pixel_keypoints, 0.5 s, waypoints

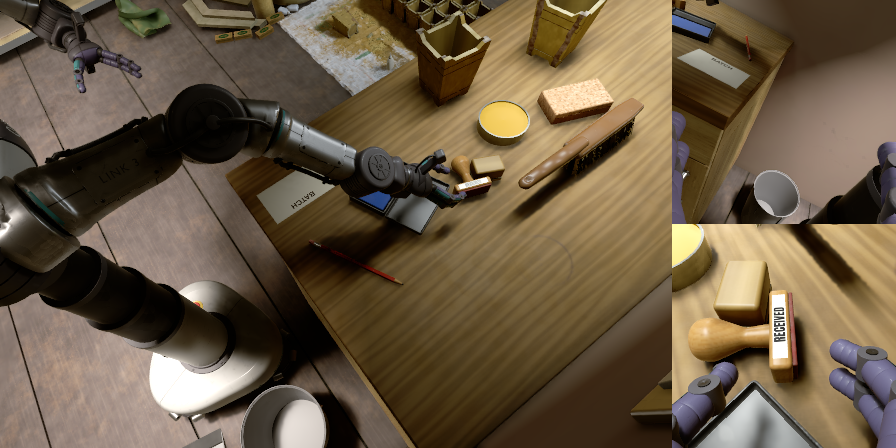R 187 -65 658, 85 4 53, 25 85 -46, 42, tips 0 -27 96, 8 26 97, -8 26 97. L -395 -254 705, 70 68 -21, -66 51 -55, 83, tips 0 50 96, 8 -49 97, -8 -49 97. Camera 628, -10 -45 -89

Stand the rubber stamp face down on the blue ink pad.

R559431513608422509621463513t500504500i500497500m500497500 L236223500
